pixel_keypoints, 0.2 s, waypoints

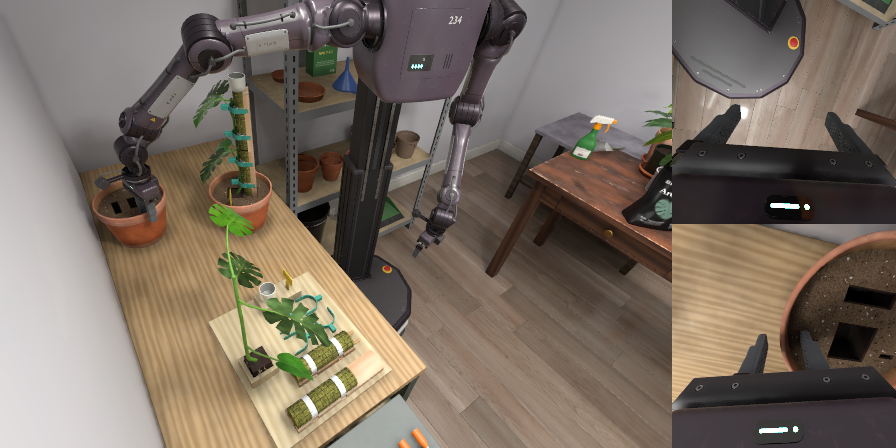R -550 -31 1064, -13 75 65, -77 -49 41, 42. L 347 83 1421, -8 51 86, 69 -59 41, 110. Base. Camera 1665, 8 -73 -68

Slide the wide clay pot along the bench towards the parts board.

R303433500315486508311481493 L596507500 B500500500
